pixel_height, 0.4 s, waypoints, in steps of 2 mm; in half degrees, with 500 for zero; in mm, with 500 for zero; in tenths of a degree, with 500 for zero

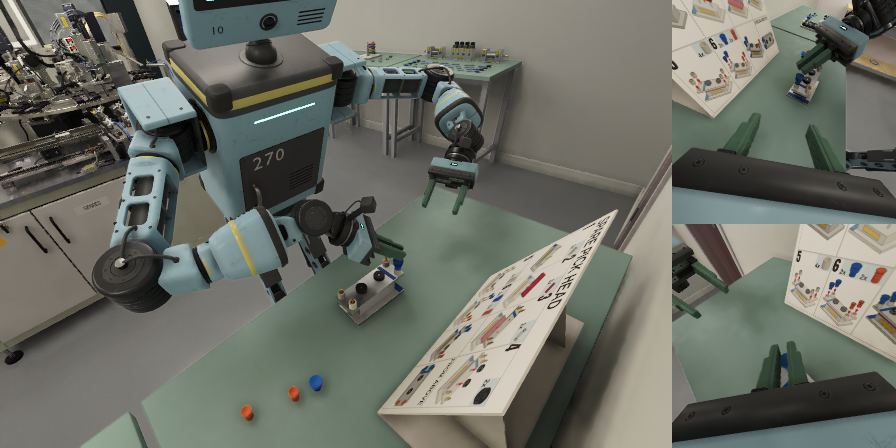R 93 462 501, 82 56 7, 10 -2 -99, 10. L 219 449 643, -46 50 -73, -85 0 53, 64. Base. Camera 1424, -5 60 80, 100 9 0

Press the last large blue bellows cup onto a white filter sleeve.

R381262487500505502525 L439205487
